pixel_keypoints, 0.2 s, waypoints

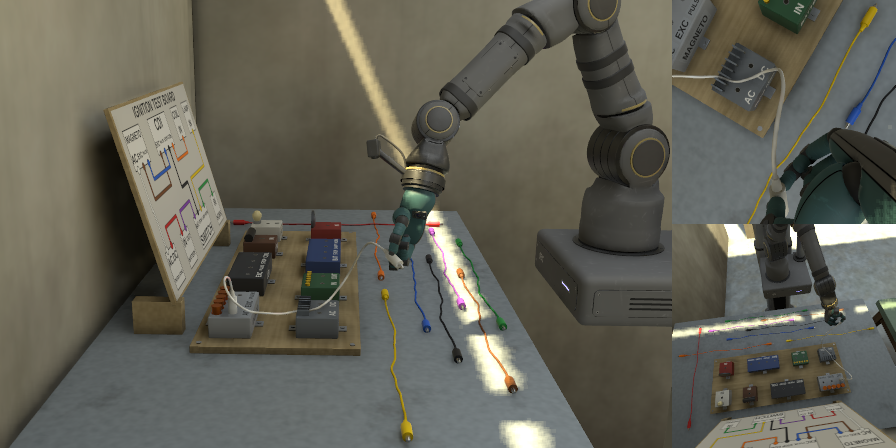R 80 52 1076, -33 65 -69, 6 74 67, 3, tips 15 27 91, 16 48 92, 6 38 53. Base. Camera 470, 1 -97 -26

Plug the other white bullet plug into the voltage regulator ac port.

R570469513546540517543552515t501515491i503486491m500500500 B500500500
